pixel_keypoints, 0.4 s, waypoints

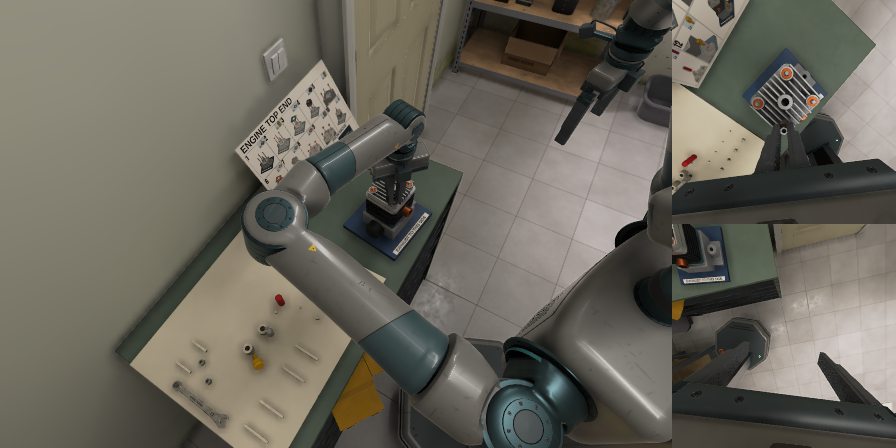R 567 -233 870, 7 52 85, 78 -56 28, 128. L 148 -66 960, 7 52 85, 97 -24 7, 12. Base. Camera 988, -6 -51 -86

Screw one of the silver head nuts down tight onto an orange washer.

R770284500 L560415500559463494554457505 B500500500
